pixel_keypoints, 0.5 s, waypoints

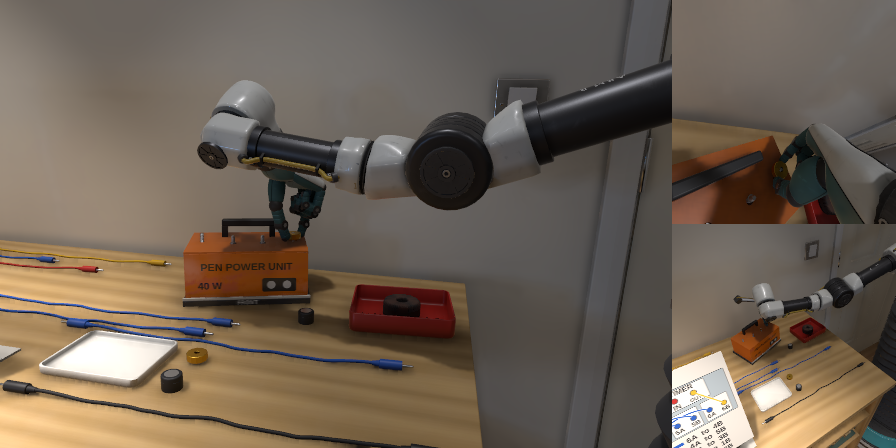R -73 12 848, -2 97 23, 70 -15 70, 10, tips 12 30 124, 15 65 125, 6 45 63, -10 42 56, -22 42 51. Base. Camera 1138, 3 -97 -23

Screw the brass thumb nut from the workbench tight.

R457403500452512494461506507t500497500i500503500m500499501r500500500l500500500 B500501500
